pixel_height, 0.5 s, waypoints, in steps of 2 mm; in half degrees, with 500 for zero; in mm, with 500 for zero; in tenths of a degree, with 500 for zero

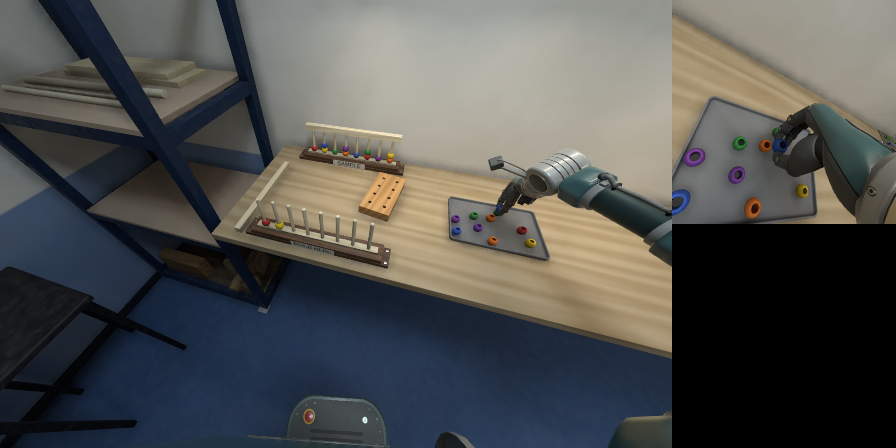R 485 467 461, 1 100 0, 57 -1 82, 14, tips 15 31 124, 25 61 126, 6 59 125, -10 40 59, -21 39 54. Base. Camera 1418, 0 76 65, 100 0 0

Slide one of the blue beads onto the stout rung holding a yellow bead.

R469195501499492500486t502514496i498491497m500495498r499502497l500502498 B500500500
